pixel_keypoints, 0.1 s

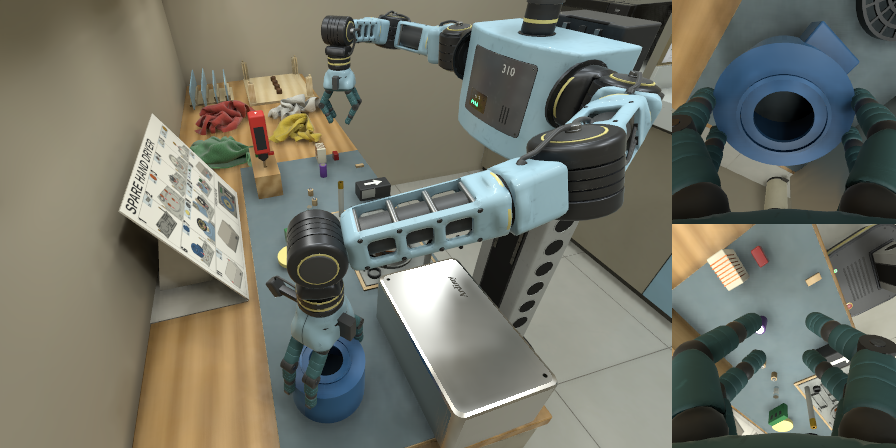R 13 -308 1036, 4 79 62, 97 13 -22, 34, tips 19 -25 130, 19 25 131, -19 25 131, -19 -25 131. L -15 201 539, 3 79 62, 57 -52 64, 106, tips 19 60 132, 19 -62 131, -19 -60 132, -19 61 132. Base. Camera 1440, -3 -79 -62

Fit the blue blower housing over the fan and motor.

R502274500496338499512340501t500500500i500500500m500500500r500500500 L485591463510636462465719475t500483503i500530504m500529503r500470504 B500500500
